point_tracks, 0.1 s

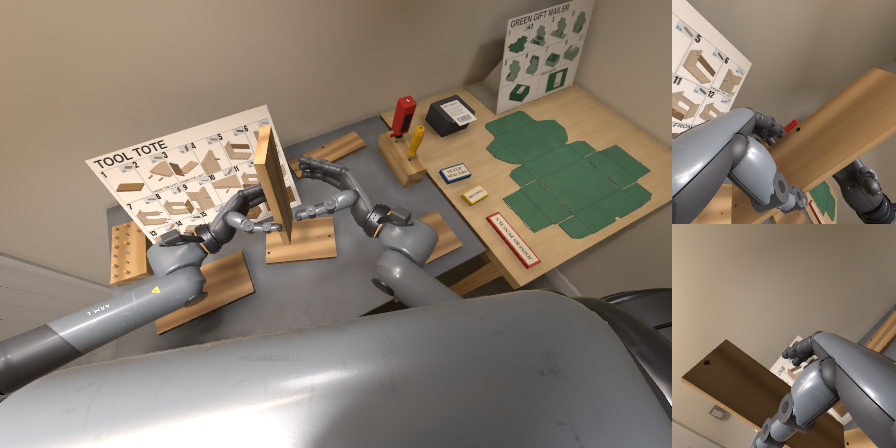R -60 -68 478, -100 -1 -3, -1 -88 47, 96, tips 17 -13 122, 29 105 124, 6 107 124, -18 106 121. L -124 -32 536, 100 0 2, 1 88 -47, 74, tips 17 -4 124, 28 -94 125, 6 -94 124, -17 -94 121. Base. Head -9 62. Camera 699, 0 -46 -89
0: (367.0, 187.3, 0.481)
1: (301.5, 213.4, 0.450)
2: (304.7, 162.8, 0.505)
3: (0.017, -0.013, 0.122)
4: (0.029, 0.105, 0.124)
5: (0.006, 0.107, 0.124)
6: (-0.018, 0.106, 0.121)
10: (218.3, 207.7, 0.533)
11: (273.7, 227.7, 0.514)
12: (278.1, 189.5, 0.558)
13: (0.017, -0.004, 0.124)
14: (0.028, -0.094, 0.125)
15: (0.006, -0.094, 0.124)
16: (-0.017, -0.094, 0.121)
base: (0.000, 0.000, 0.000)
head: (-0.159, 1.089)

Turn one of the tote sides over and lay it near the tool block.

0: (354.1, 188.1, 0.479)
1: (287.7, 214.7, 0.447)
2: (291.8, 164.1, 0.503)
3: (0.017, -0.012, 0.122)
4: (0.029, 0.106, 0.124)
6: (-0.018, 0.107, 0.121)
10: (218.0, 207.7, 0.533)
11: (273.8, 224.4, 0.517)
12: (277.5, 192.2, 0.554)
13: (0.021, -0.044, 0.117)
14: (0.027, -0.073, 0.125)
15: (0.006, -0.083, 0.124)
16: (-0.018, -0.089, 0.121)
